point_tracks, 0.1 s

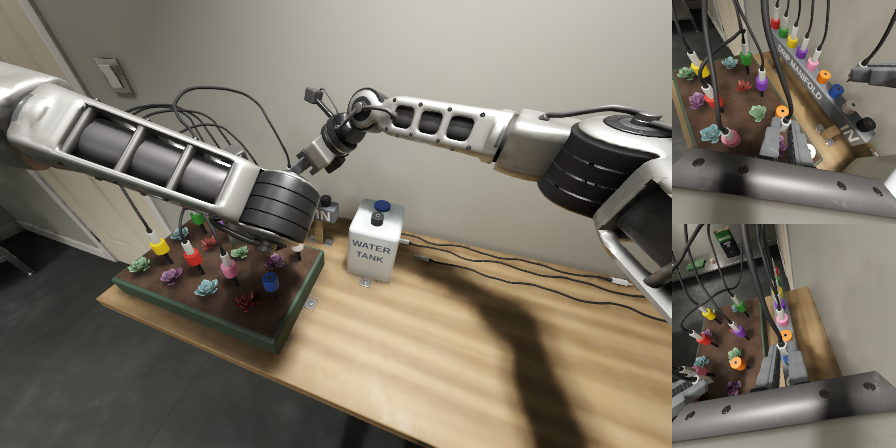R -92 -115 509, -72 33 62, 34 -61 72, 12. L -132 0 416, -38 7 92, 87 -32 38, 12. Base. Head 0 40. Camera 436, 0 -77 -64
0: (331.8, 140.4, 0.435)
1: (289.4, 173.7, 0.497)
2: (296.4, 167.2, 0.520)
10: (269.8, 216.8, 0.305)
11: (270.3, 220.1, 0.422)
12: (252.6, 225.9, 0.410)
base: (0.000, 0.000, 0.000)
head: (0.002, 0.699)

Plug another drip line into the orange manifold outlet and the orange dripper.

0: (326.0, 142.5, 0.442)
1: (286.4, 173.8, 0.509)
2: (290.7, 169.8, 0.523)
10: (267.3, 215.3, 0.317)
11: (265.2, 220.0, 0.431)
12: (254.5, 223.4, 0.424)
head: (0.003, 0.700)
